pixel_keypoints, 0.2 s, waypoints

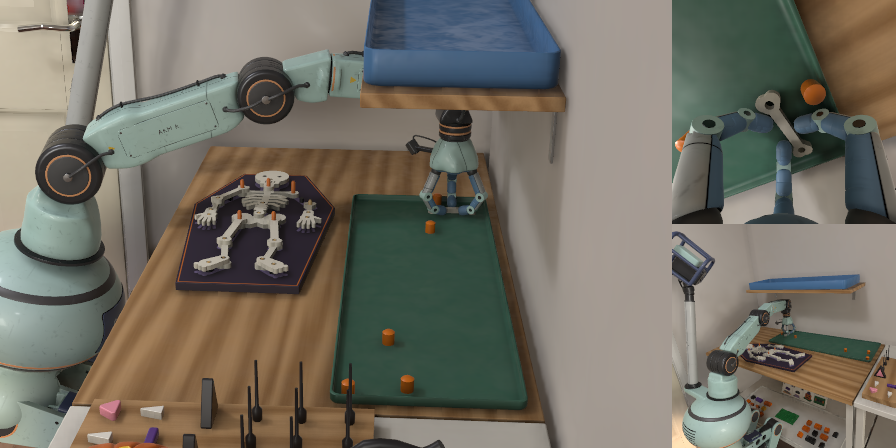R 222 -23 1983, 1 92 39, 90 -18 40, 27, tips 0 -22 133, 18 10 133, -19 11 133. Base. Camera 745, 1 -92 -38

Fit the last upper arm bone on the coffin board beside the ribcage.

R616395501605485501624480500t500500499i500500500m500500500
